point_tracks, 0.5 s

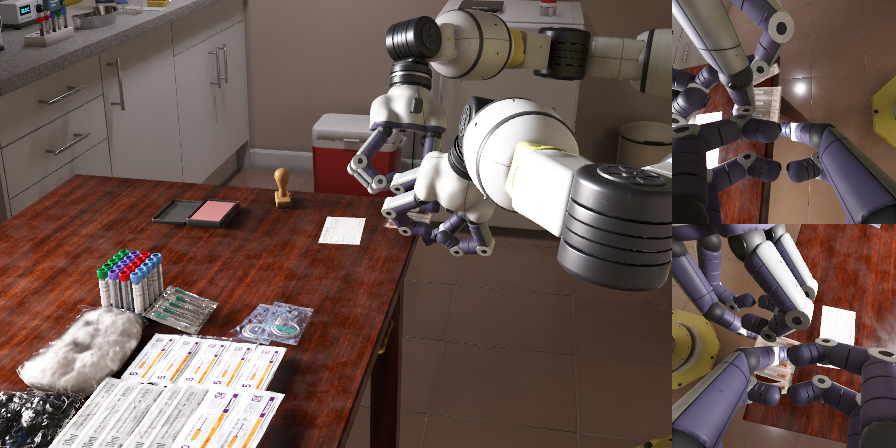R 127 -31 1703, -8 99 -11, -99 -9 -9, 0, tips 1 4 233, 29 18 173, -29 18 173, -29 -18 173. L 180 23 1675, -20 53 82, 93 37 -2, 0, tips 0 0 235, 29 -18 173, -29 -17 173, -29 18 173. Camera 660, 0 -92 -39
0: (404.8, 146.5, 1.716)
1: (405.5, 207.6, 1.704)
2: (395.3, 206.6, 1.702)
3: (0.001, 0.004, 0.233)
4: (0.029, 0.018, 0.173)
5: (-0.029, 0.018, 0.173)
6: (-0.029, -0.018, 0.173)
10: (448.4, 200.1, 1.576)
11: (434.0, 236.8, 1.675)
12: (424.3, 232.8, 1.675)
13: (0.000, 0.000, 0.235)
14: (0.029, -0.018, 0.173)
15: (-0.029, -0.017, 0.173)
16: (-0.029, 0.018, 0.173)

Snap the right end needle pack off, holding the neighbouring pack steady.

0: (403.7, 151.1, 1.719)
1: (405.0, 212.2, 1.707)
2: (394.2, 211.2, 1.705)
3: (-0.002, -0.009, 0.238)
5: (-0.029, 0.018, 0.174)
6: (-0.029, -0.018, 0.174)
10: (448.5, 193.2, 1.571)
11: (434.1, 230.4, 1.670)
12: (424.3, 226.5, 1.670)
